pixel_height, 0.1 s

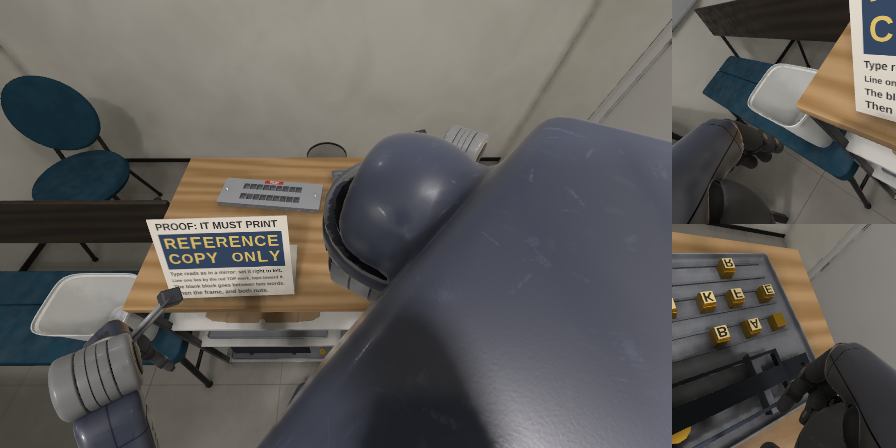R 282 551 476, -13 98 -12, 72 17 67, 16, tips 15 25 124, 15 68 125, 6 44 74, -10 40 66, -21 39 60. L -353 549 108, 0 100 0, 88 0 -47, 96, tips 15 12 123, 21 -106 124, 4 -106 125, -13 -107 122, -28 -104 102. Base. Head -62 54. Camera 656, 0 81 59, 100 0 0

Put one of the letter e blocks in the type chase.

R440202095500500500501t500500500i500500500m500500500r500500500l500500500 L148350098500500500500 B500500500 E501500
